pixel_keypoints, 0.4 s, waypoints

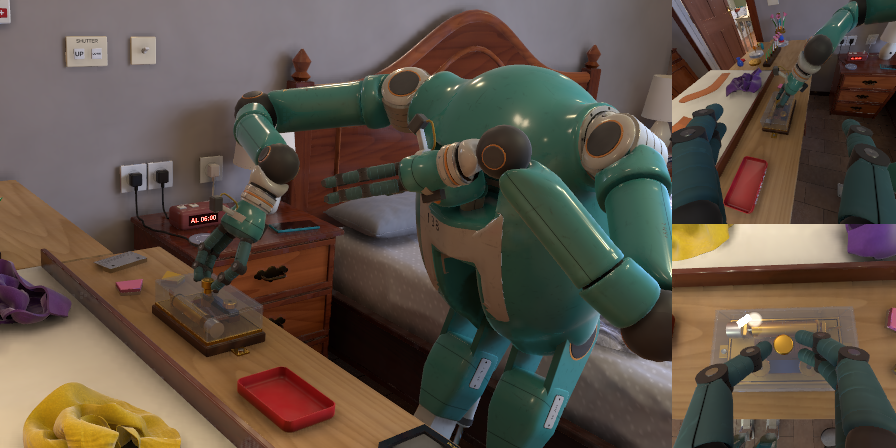R -216 96 1405, -49 86 -10, -64 -28 72, 26, tips 0 -22 145, 12 20 147, -12 23 147. L 41 -52 1215, -77 19 61, 61 -4 79, 126, tips 0 75 145, 12 -74 147, -12 -74 147. Base. Camera 630, 7 -95 -31

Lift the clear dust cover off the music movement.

R410494500380587504370578497t500507500i500491500m500495500 L593421500 B500500500
